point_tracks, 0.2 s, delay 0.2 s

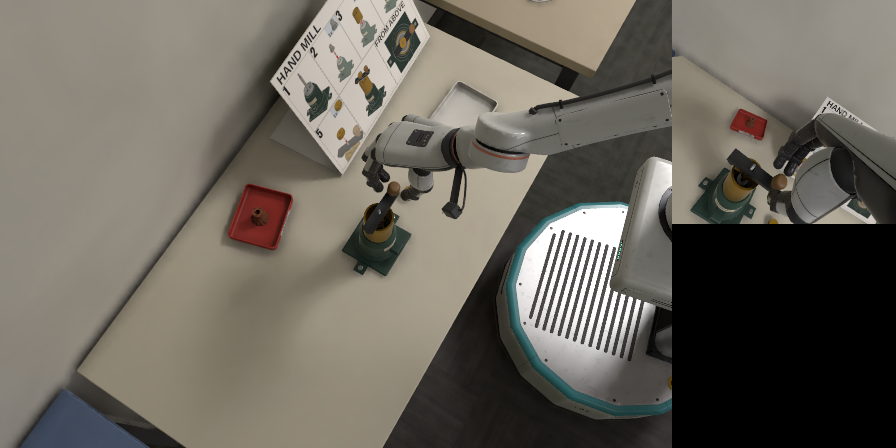R 109 -70 1217, -5 39 92, -86 -48 16, 31, tips 21 40 176, 34 93 178, 9 93 178, -14 58 89, -31 55 80. Camera 2119, -3 -35 -94
0: (402.4, 154.4, 1.106)
1: (405.2, 192.0, 1.213)
2: (381.4, 179.1, 1.221)
3: (0.021, 0.040, 0.176)
4: (0.034, 0.093, 0.178)
5: (0.009, 0.093, 0.178)
6: (-0.014, 0.058, 0.089)
7: (-0.031, 0.055, 0.080)

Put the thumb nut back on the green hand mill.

0: (413.9, 133.5, 1.081)
1: (417.9, 175.1, 1.187)
2: (389.1, 157.5, 1.198)
3: (0.021, 0.034, 0.176)
4: (0.034, 0.098, 0.178)
5: (0.009, 0.098, 0.178)
6: (-0.014, 0.058, 0.093)
7: (-0.030, 0.056, 0.085)
